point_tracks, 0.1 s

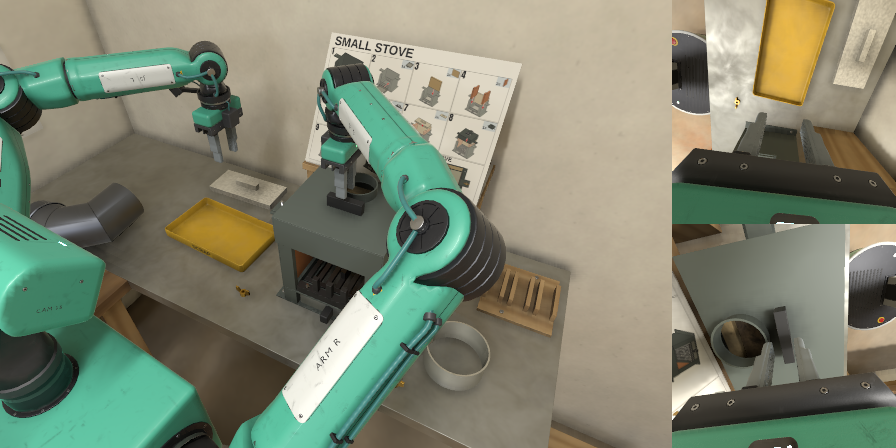R 19 -74 836, 0 74 67, -46 60 -65, 26. L -261 -172 987, 0 75 67, 45 -59 66, 44. Camera 1581, -1 -74 -67
0: (345.3, 133.5, 0.755)
1: (349.4, 180.3, 0.851)
2: (339.2, 192.6, 0.821)
10: (215.2, 102.9, 0.907)
11: (233.1, 144.1, 1.008)
12: (216.1, 157.0, 0.965)

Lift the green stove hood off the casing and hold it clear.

0: (345.8, 133.8, 0.755)
1: (349.9, 180.6, 0.850)
2: (339.7, 193.0, 0.820)
10: (215.6, 103.0, 0.906)
11: (233.4, 144.2, 1.008)
12: (216.4, 157.0, 0.965)
